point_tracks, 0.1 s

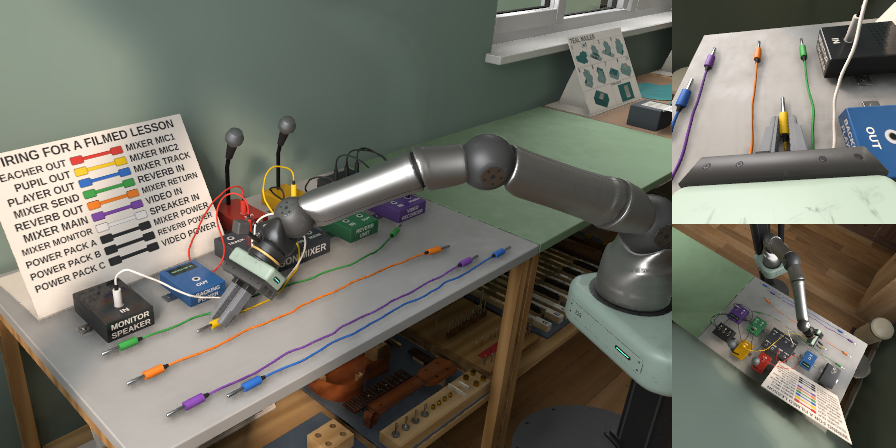R -204 165 1191, -57 80 -21, -70 -33 63, 13. Base. Camera 687, 3 -90 -43
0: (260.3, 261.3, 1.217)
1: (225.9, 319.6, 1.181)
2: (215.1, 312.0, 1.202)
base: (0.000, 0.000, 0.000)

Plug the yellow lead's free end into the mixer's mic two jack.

0: (259.8, 254.6, 1.210)
1: (223.5, 311.9, 1.179)
2: (216.7, 307.2, 1.192)
